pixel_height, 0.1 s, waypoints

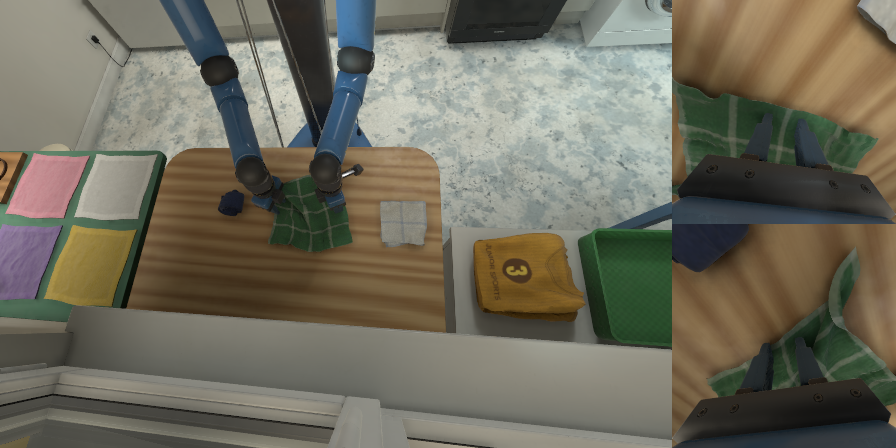R -294 874 367, -1 100 0, 40 0 92, 33. L -105 874 362, 0 100 0, 34 0 -94, 33. Base. Camera 1028, -11 94 32, 99 12 0

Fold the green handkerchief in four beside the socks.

R277205149500499500500 L335203150500500500500 B500500500
